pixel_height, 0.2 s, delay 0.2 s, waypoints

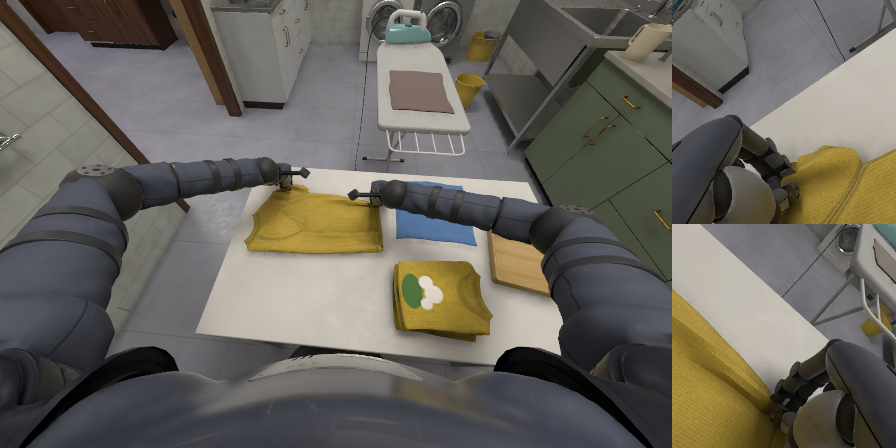R 133 615 475, 0 100 5, 0 -5 100, 0, tips 16 46 121, 22 58 126, 4 55 124, -12 52 122, -28 54 110. L -172 613 552, 0 100 5, -1 5 -100, 0, tips 18 -45 121, 20 -60 126, 5 -54 124, -13 -52 122, -28 -54 110. Base. Head 0 57. Camera 630, 0 84 54, 100 0 0

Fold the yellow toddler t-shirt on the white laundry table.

R374203021507500499500t502520490i499484494m500494497r500501500l500500500 L286183042507502499500t501480490i500519493m500505498r500501500l500501500 B500500500 E499500
